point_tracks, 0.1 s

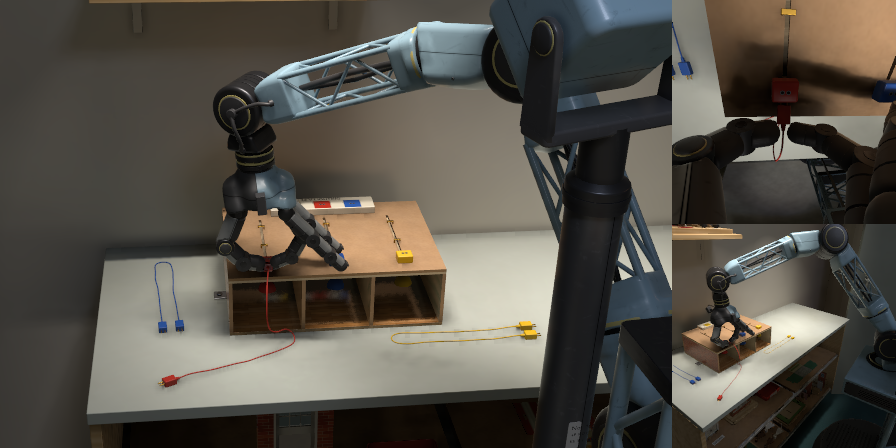R -109 68 1740, 8 90 43, 99 -13 8, 7, tips 0 -16 158, 30 114 166, 0 13 160, -30 114 166. Base. Camera 985, 2 -89 -45
0: (259.2, 197.6, 1.688)
1: (259.3, 266.4, 1.739)
2: (275.7, 264.3, 1.741)
3: (0.000, -0.016, 0.158)
4: (0.030, 0.114, 0.166)
5: (0.000, 0.013, 0.160)
6: (-0.030, 0.114, 0.166)
base: (0.000, 0.000, 0.000)

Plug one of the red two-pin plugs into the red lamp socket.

0: (262.0, 194.7, 1.688)
1: (261.5, 263.2, 1.739)
2: (273.9, 261.9, 1.741)
3: (0.000, -0.014, 0.157)
4: (0.030, 0.116, 0.165)
5: (0.000, 0.011, 0.159)
6: (-0.030, 0.116, 0.165)
